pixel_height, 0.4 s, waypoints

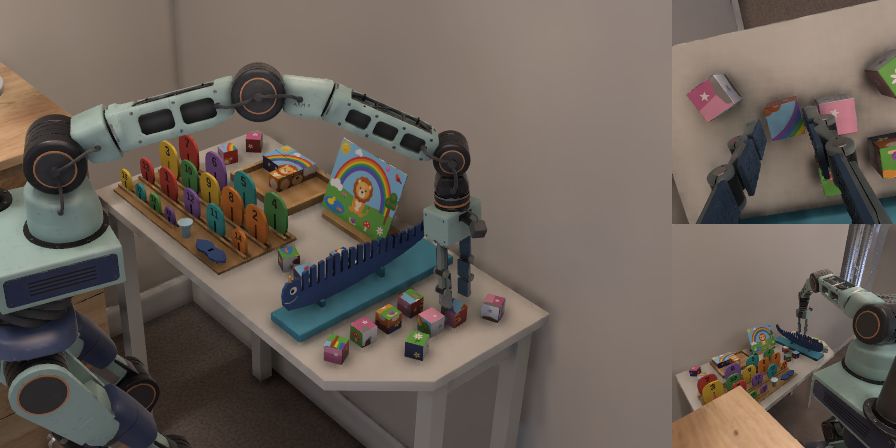R 238 1241 1650, 9 99 -9, -72 0 -69, 40. Base. Camera 1312, 1 55 83, 100 -1 0

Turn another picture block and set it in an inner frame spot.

R453298051500499500500
